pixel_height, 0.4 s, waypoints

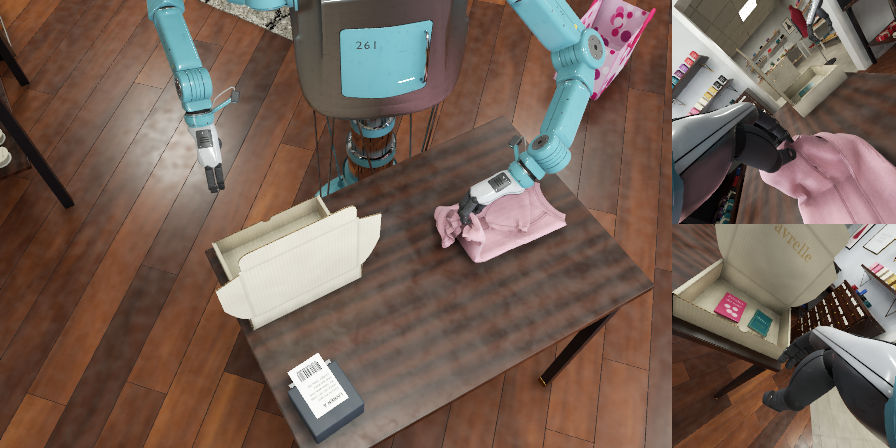R -305 1188 856, 0 100 1, 13 1 -99, 50, tips 15 14 124, 21 79 125, 4 80 125. L 277 1206 745, -27 95 -13, 85 30 42, 1, tips 17 -43 123, 23 -60 126, 4 -59 125. Base. Camera 1334, -2 86 52, 100 2 0

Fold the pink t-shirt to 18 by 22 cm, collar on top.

R218174146500500500501t500500500i500500500m500500500 L485204141496500510499t503474487i497521490m500510495 B500500500
